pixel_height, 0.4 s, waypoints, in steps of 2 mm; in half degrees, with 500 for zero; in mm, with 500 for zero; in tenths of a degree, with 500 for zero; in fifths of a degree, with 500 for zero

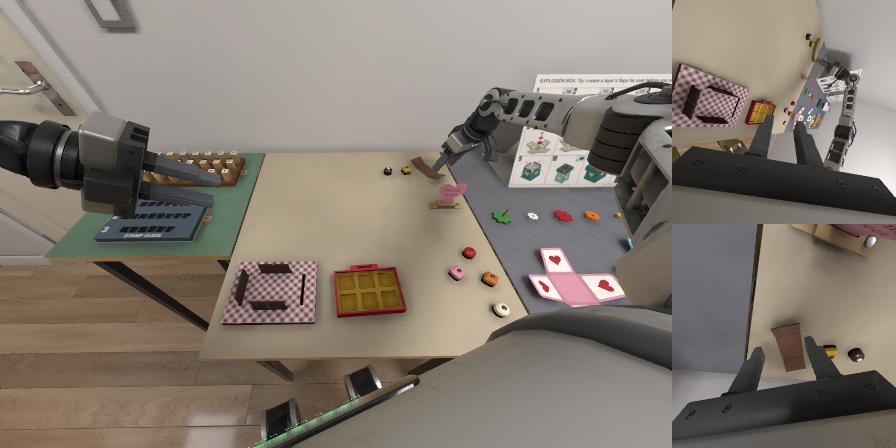R 336 413 587, -15 95 27, -87 0 -49, 57. L -187 218 247, 77 58 28, 54 -82 19, 29. Base. Head -20 50. Camera 1266, 0 77 64, 100 0 0

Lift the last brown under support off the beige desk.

R438173409500501500500 L206189524 B500500500 E501500
